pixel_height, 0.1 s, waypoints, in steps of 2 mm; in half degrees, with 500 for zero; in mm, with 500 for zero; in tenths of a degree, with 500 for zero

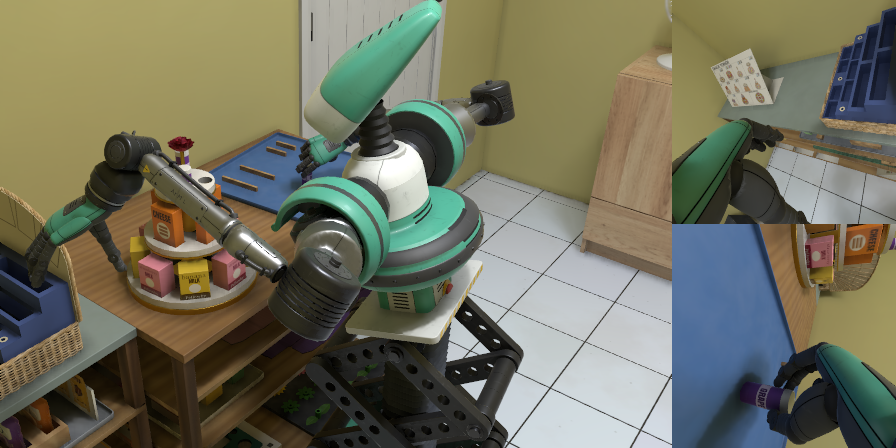R -58 933 1834, -51 72 47, -68 0 -74, 24, tips 15 26 124, 24 66 125, 7 65 126, -10 40 66, -21 39 60. L -379 664 959, 1 100 -1, 99 -1 16, 96, tips 15 12 123, 21 -106 124, 4 -106 125, -13 -107 122, -28 -104 102. Base. Camera 1753, 1 52 86, 100 -2 0

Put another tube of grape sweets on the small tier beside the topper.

R307166413500500500482t502526492i498489497m499489495r500500498l501500497 L079267544500500501500
